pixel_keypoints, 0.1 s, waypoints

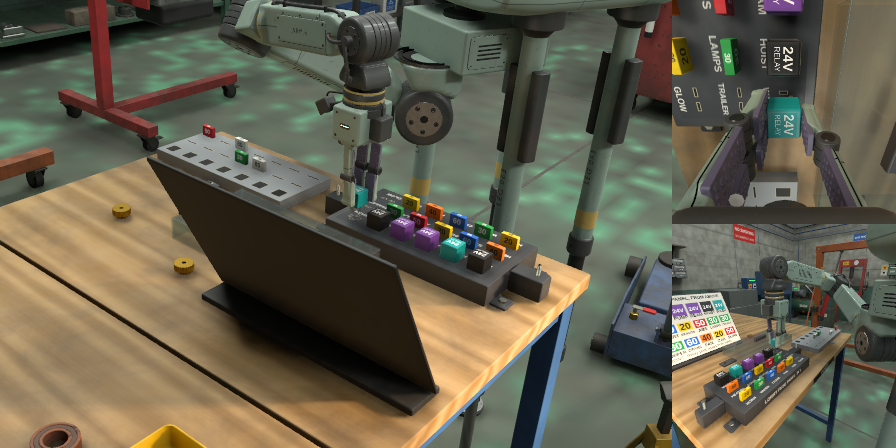R 33 -53 1269, -6 88 47, -63 33 -70, 27. Base. Camera 1487, 5 -88 -47

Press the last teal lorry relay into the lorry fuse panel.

R525350502523452495515457510 B500500500
